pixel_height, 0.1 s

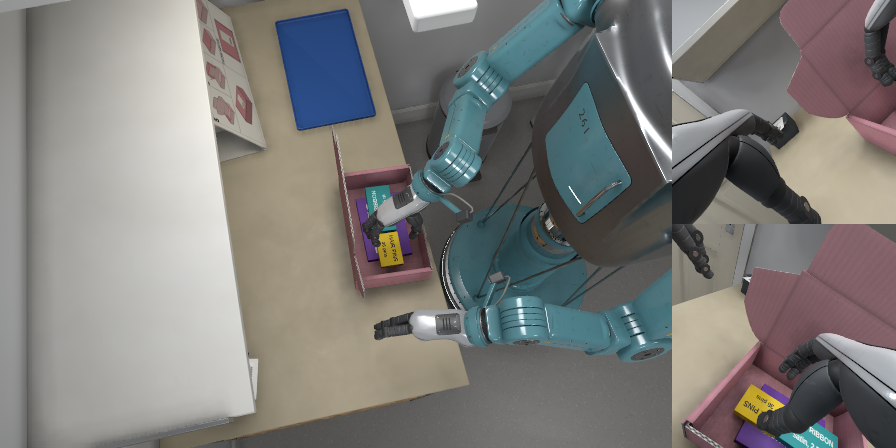R 96 1023 357, 3 97 -23, -99 0 -15, 59, tips 15 9 125, 21 84 126, 4 83 125. L 113 992 161, -34 94 -1, 94 34 3, 96, tips 15 12 123, 21 -106 124, 4 -106 125. Base. Camera 1135, -2 94 35, 100 2 0

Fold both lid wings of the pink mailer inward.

R395234125500500500501t500500500i500500500m500500500 L408330143500500500499t500500500i500500500m500500500 B500500500
